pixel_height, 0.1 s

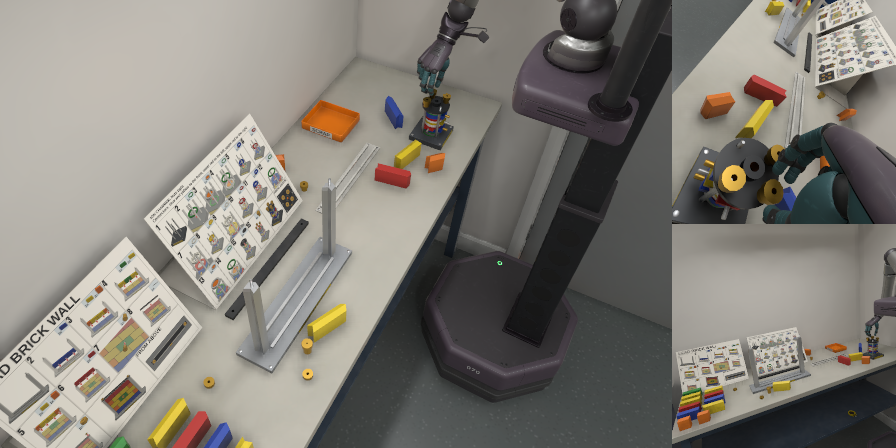R 302 1095 1490, -1 100 1, -65 0 -76, 30, tips 15 25 124, 24 69 125, 6 69 125, -10 40 66, -22 39 59. Base. Camera 1258, 0 76 65, 100 0 0

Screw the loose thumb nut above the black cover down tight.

R433088158500482499499t500501500i500499500m500500500r500500500l500500500 B500500500
